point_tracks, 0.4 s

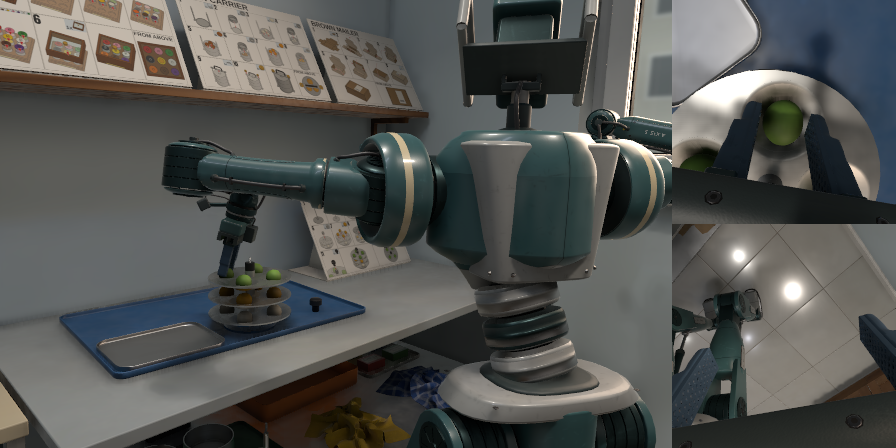R 599 -21 1201, -2 99 15, 97 -2 26, 110. L -251 102 1185, -28 95 17, 11 -15 98, 35. Base. Camera 419, 2 -99 -15
0: (598.6, 161.7, 1.183)
1: (569.9, 214.3, 1.184)
2: (616.7, 213.4, 1.218)
10: (238.1, 217.8, 1.164)
11: (229.0, 264.7, 1.212)
12: (221.4, 270.3, 1.158)
base: (0.000, 0.000, 0.000)

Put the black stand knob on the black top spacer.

0: (598.7, 161.7, 1.182)
1: (569.9, 214.3, 1.184)
2: (616.8, 213.4, 1.217)
10: (238.8, 213.9, 1.165)
11: (230.0, 260.8, 1.215)
12: (221.7, 266.7, 1.156)
